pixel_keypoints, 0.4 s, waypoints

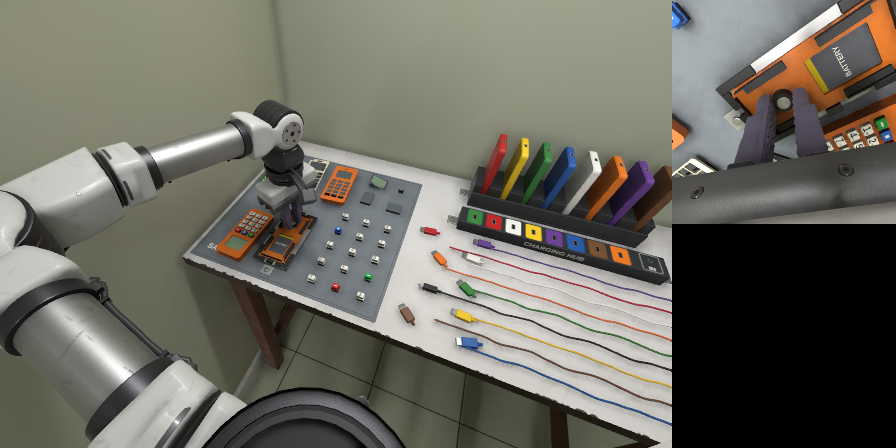R -93 -8 664, 0 67 74, -69 54 -49, 16. Base. Camera 514, 0 -68 -74

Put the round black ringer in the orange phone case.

R449430507465485511447505500 B500499500
